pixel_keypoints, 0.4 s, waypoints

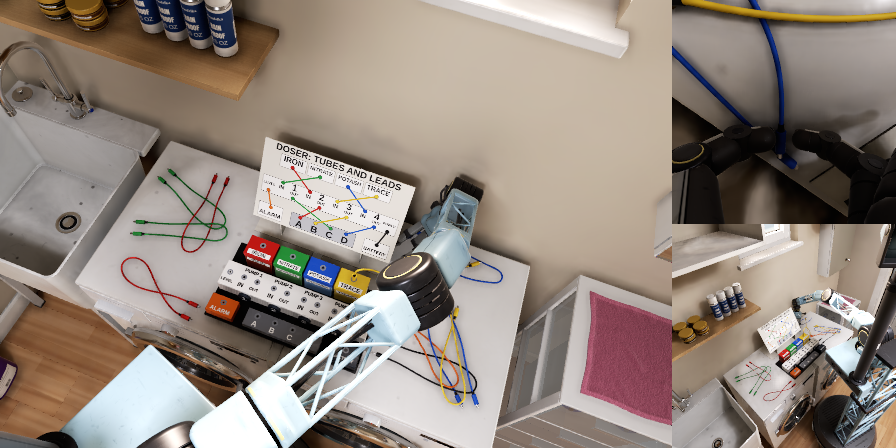R 286 60 1568, -15 47 87, -91 29 -31, 16, tips 0 -21 157, 30 125 157, 0 18 160, -30 125 157. Base. Camera 1401, 5 -48 -88

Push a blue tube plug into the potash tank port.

R608507493600528496588535494t500500500i500500500m500500500r500500500 B500500500
